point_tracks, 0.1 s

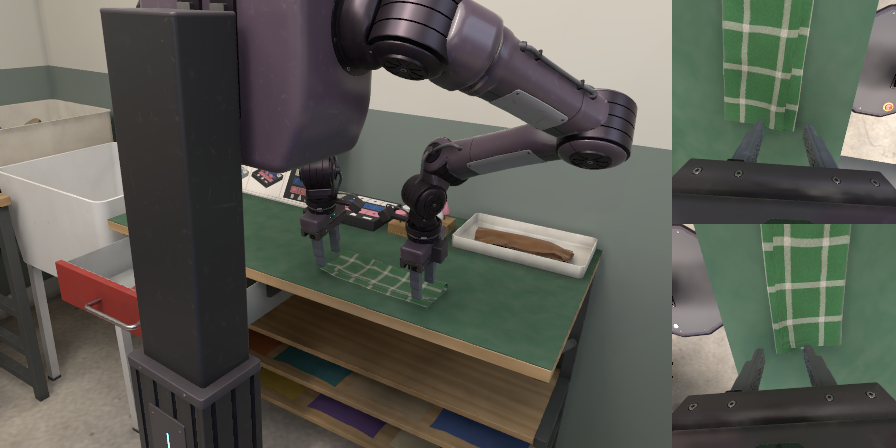R 179 125 1115, 8 85 53, 56 -48 68, 49. L -19 68 1244, 9 85 52, -55 48 -68, 49. Base. Camera 1404, 2 -92 -38
0: (422.6, 235.0, 1.052)
1: (414.7, 293.4, 1.091)
2: (429.7, 274.9, 1.138)
10: (321.5, 207.1, 1.181)
11: (318.2, 260.5, 1.220)
12: (335.2, 245.0, 1.267)
base: (0.000, 0.000, 0.000)

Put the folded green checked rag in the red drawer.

0: (427.4, 229.4, 1.067)
1: (416.7, 289.3, 1.094)
2: (431.5, 274.1, 1.145)
10: (327.5, 202.6, 1.196)
11: (320.5, 256.8, 1.224)
12: (337.5, 244.3, 1.275)
